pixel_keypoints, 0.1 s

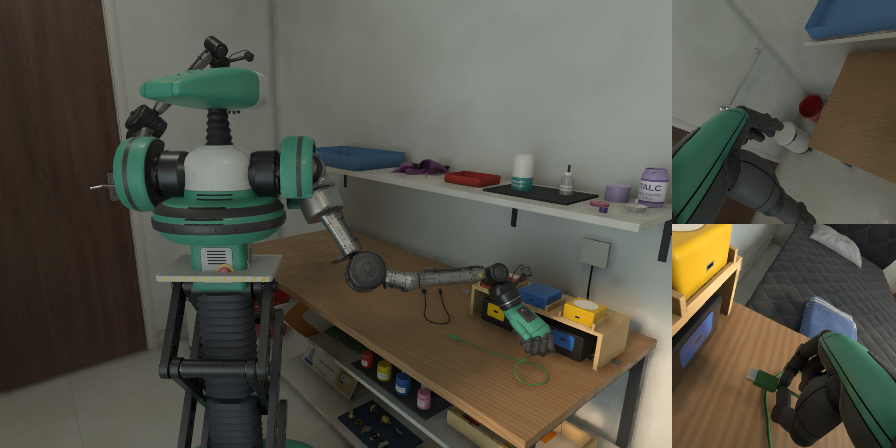R 499 326 1088, 17 92 35, 52 22 -83, 0, tips 17 37 106, 19 52 108, 6 45 64, -10 43 57, -22 42 52. L -364 -401 1538, 1 97 26, -2 26 -97, 96, tips 15 12 123, 21 -106 124, 4 -106 125, -13 -107 122, -28 -104 102. Base. Camera 636, -1 -97 -26

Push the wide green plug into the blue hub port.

R699631503694688505704696499t501504498i501496497m500500500r499500499l501500499 L394276500 B500500500
